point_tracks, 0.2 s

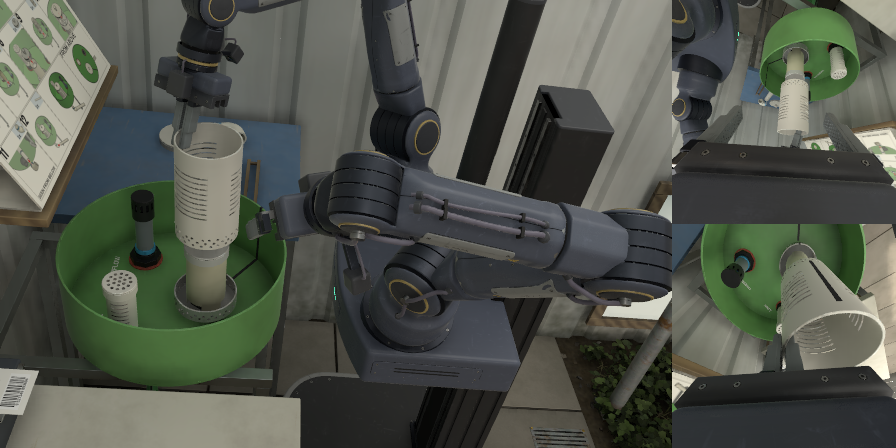R -250 -137 1111, -27 89 37, 87 39 -30, 4. L -51 -1 895, -36 14 92, -91 15 -38, 110. Base. Camera 1749, 13 -77 -63
0: (195.3, 66.4, 1.066)
1: (174.8, 135.8, 1.114)
2: (186.6, 141.1, 1.107)
10: (328.1, 208.0, 0.784)
11: (248.1, 230.2, 0.871)
12: (341.3, 214.8, 0.920)
base: (0.000, 0.000, 0.000)

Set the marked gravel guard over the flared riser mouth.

0: (194.8, 76.5, 1.078)
1: (175.7, 145.3, 1.125)
2: (185.5, 149.6, 1.119)
10: (327.9, 208.1, 0.784)
11: (248.0, 230.3, 0.871)
12: (341.2, 214.9, 0.920)
